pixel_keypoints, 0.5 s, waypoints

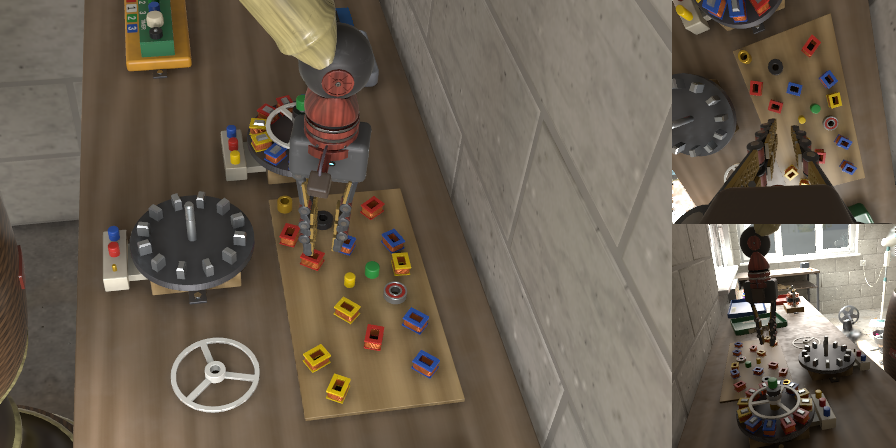R -15 14 1221, -6 69 72, 99 12 -4, 22. Camera 984, 4 -69 -72

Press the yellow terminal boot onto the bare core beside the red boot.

R519449517498543516530549516
